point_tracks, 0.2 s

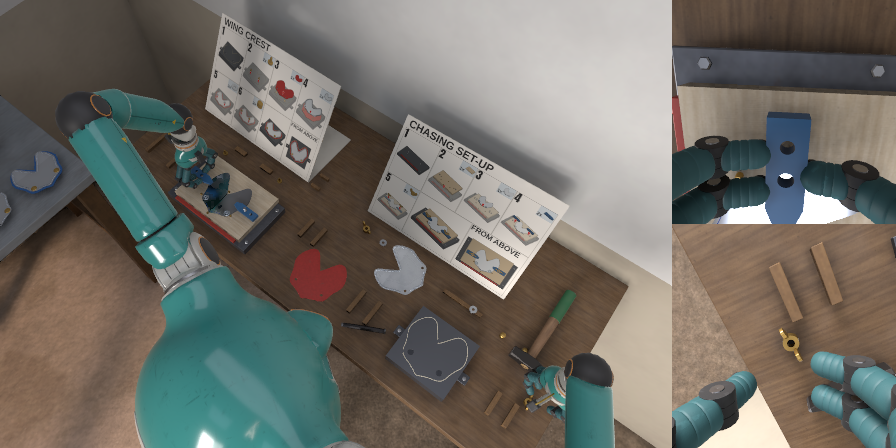R 435 365 1106, 2 47 88, -51 -76 41, 34, tips 0 -26 145, 12 25 146, -12 25 146. L -365 -128 1436, 3 50 86, 63 -68 37, 16, tips 0 18 128, 12 -15 130, -12 -15 130. Base. Camera 1266, -2 -47 -88
0: (563.4, 386.3, 1.000)
1: (551.4, 408.9, 1.095)
2: (534.2, 386.0, 1.117)
3: (0.000, -0.026, 0.145)
4: (0.012, 0.025, 0.146)
5: (-0.012, 0.025, 0.146)
10: (188.9, 148.5, 1.332)
11: (205.4, 171.8, 1.443)
12: (195.8, 180.3, 1.430)
13: (0.000, 0.018, 0.128)
14: (0.012, -0.015, 0.130)
15: (-0.012, -0.015, 0.130)
base: (0.000, 0.000, 0.000)

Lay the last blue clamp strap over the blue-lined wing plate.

0: (563.4, 386.4, 1.000)
1: (551.4, 409.1, 1.095)
2: (534.1, 386.0, 1.118)
3: (0.000, -0.026, 0.146)
4: (0.012, 0.025, 0.147)
5: (-0.012, 0.025, 0.147)
10: (189.4, 149.5, 1.337)
11: (204.0, 174.5, 1.444)
12: (198.3, 179.5, 1.436)
13: (0.000, 0.002, 0.119)
14: (0.012, -0.001, 0.122)
15: (-0.012, -0.001, 0.123)
